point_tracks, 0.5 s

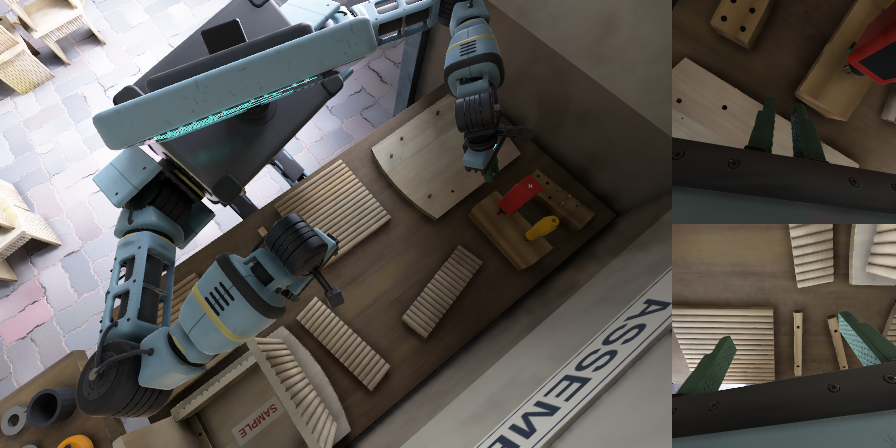R -45 100 690, 6 33 94, -64 74 -22, 110. L 388 -126 845, 49 49 72, -53 82 -20, 18. Base. Camera 880, -6 -33 -94
0: (304.4, 258.3, 0.577)
1: (333.3, 248.1, 0.704)
2: (291.8, 297.3, 0.675)
10: (481.8, 140.4, 0.758)
11: (487.0, 178.5, 0.841)
12: (493.7, 166.4, 0.849)
base: (0.000, 0.000, 0.000)

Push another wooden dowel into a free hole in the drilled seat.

0: (304.5, 258.5, 0.577)
1: (333.3, 248.2, 0.705)
2: (291.8, 297.4, 0.676)
10: (535.5, 126.4, 0.743)
11: (537.5, 166.5, 0.823)
12: (545.3, 154.3, 0.828)
